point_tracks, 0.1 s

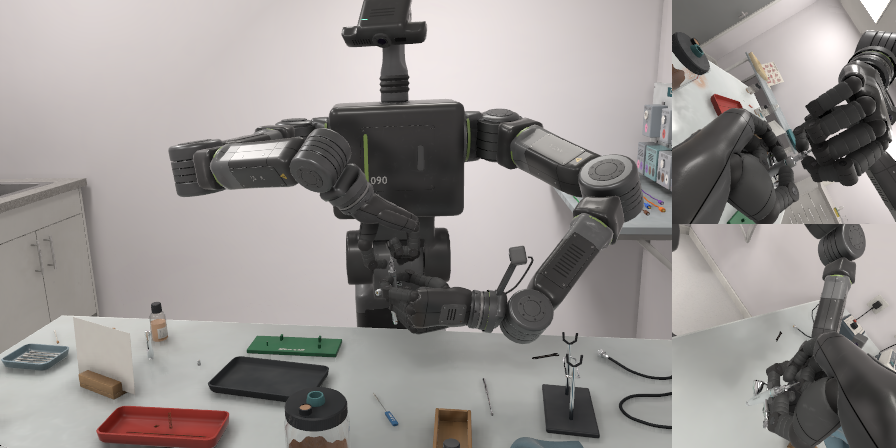R 91 72 976, 10 95 29, 94 -18 27, 7, tips 17 31 106, 18 63 108, 6 44 74, -10 40 66, -22 40 59. L 83 86 989, -71 -34 61, 69 -22 68, 0, tips 19 -36 106, 19 -55 108, 7 -45 62, -11 -43 55, -23 -42 51. Base. Camera 502, -4 -97 -24
0: (386.8, 195.5, 0.940)
1: (384.4, 270.0, 0.972)
2: (399.9, 266.6, 0.979)
3: (0.017, 0.031, 0.106)
4: (0.018, 0.063, 0.108)
5: (0.006, 0.044, 0.074)
6: (-0.010, 0.040, 0.066)
7: (-0.022, 0.040, 0.059)
10: (447.7, 308.4, 0.915)
11: (390.2, 274.9, 0.995)
12: (382.3, 278.4, 0.982)
13: (0.019, -0.036, 0.106)
14: (0.019, -0.055, 0.108)
15: (0.007, -0.045, 0.062)
16: (-0.011, -0.043, 0.055)
17: (-0.023, -0.042, 0.051)
base: (0.000, 0.000, 0.000)

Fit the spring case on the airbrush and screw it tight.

0: (389.2, 195.7, 0.941)
1: (387.7, 270.7, 0.969)
2: (398.4, 265.2, 0.987)
3: (0.018, 0.030, 0.106)
4: (0.019, 0.062, 0.108)
7: (-0.021, 0.039, 0.059)
10: (448.0, 308.2, 0.915)
11: (390.4, 274.7, 0.996)
12: (382.5, 278.2, 0.982)
13: (0.020, -0.055, 0.095)
14: (0.024, -0.035, 0.090)
17: (-0.022, -0.042, 0.050)
